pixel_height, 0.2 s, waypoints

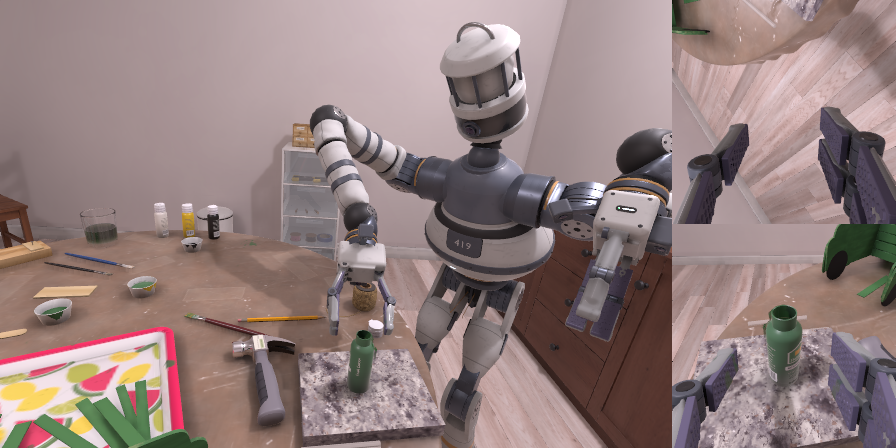R 62 314 445, -2 42 -91, -100 0 2, 70. L 317 210 343, -44 77 -47, 57 64 51, 55. Camera 413, 2 33 94, 100 -7 0

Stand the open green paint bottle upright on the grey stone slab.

R361294131500500500500 L590312203500500500500
